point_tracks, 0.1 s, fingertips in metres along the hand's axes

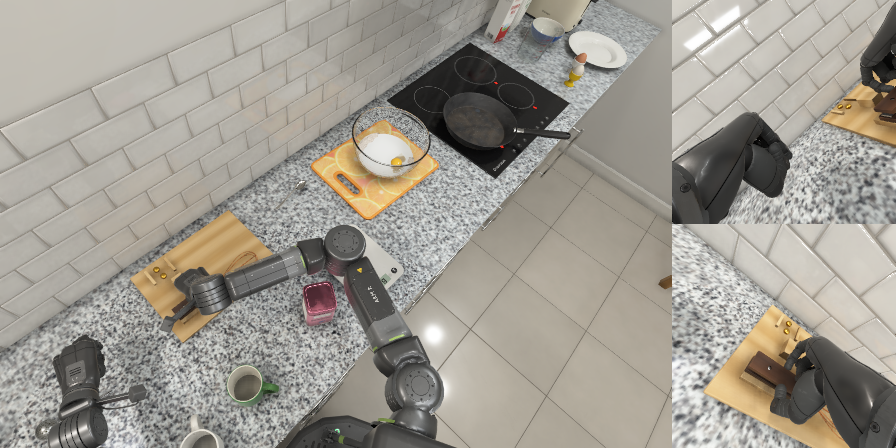R -364 195 1016, -9 54 84, -72 -62 32, 13, tips 18 27 107, 18 66 108, 6 45 63, -10 42 56, -22 42 51. L -533 278 882, -30 5 95, 32 94 6, 0, tips 21 -44 80, 17 -47 124, 6 -44 75, -10 -40 66, -22 -38 60. Base. Camera 1046, 10 -51 -85
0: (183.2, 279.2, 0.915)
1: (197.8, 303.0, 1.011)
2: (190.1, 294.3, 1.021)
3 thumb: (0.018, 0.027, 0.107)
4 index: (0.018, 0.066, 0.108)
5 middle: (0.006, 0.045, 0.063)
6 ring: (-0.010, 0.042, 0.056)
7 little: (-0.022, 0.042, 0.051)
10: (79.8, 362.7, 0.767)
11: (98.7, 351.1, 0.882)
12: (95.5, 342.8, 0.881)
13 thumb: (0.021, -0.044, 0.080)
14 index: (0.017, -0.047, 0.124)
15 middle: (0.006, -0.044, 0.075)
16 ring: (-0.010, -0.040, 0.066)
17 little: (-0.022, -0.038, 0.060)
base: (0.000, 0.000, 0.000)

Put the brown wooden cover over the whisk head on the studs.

0: (183.6, 280.1, 0.920)
1: (196.6, 301.9, 1.018)
2: (191.9, 296.6, 1.024)
3 thumb: (0.018, 0.035, 0.103)
4 index: (0.019, 0.055, 0.103)
6 ring: (-0.011, 0.042, 0.056)
7 little: (-0.021, 0.041, 0.051)
14 index: (0.017, -0.048, 0.124)
16 ring: (-0.010, -0.040, 0.067)
